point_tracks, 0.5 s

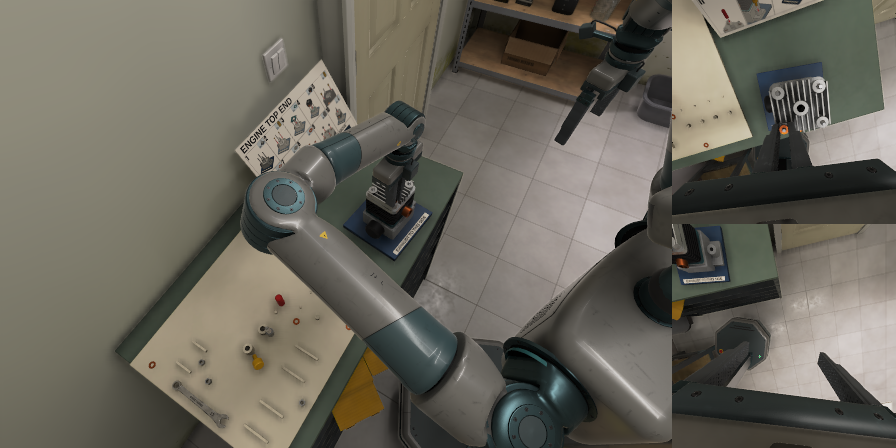R 567 -233 870, 7 52 85, 78 -56 28, 128. L 148 -65 962, 6 51 86, 65 -67 35, 16. Base. Camera 988, -6 -51 -86
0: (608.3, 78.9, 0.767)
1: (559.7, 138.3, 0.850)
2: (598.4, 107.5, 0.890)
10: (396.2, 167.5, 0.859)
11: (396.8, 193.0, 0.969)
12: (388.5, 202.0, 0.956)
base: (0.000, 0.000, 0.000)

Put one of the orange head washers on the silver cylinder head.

0: (608.2, 78.8, 0.768)
1: (559.6, 138.3, 0.850)
2: (598.3, 107.5, 0.890)
10: (396.0, 168.7, 0.863)
11: (394.8, 195.8, 0.970)
12: (390.2, 200.9, 0.963)
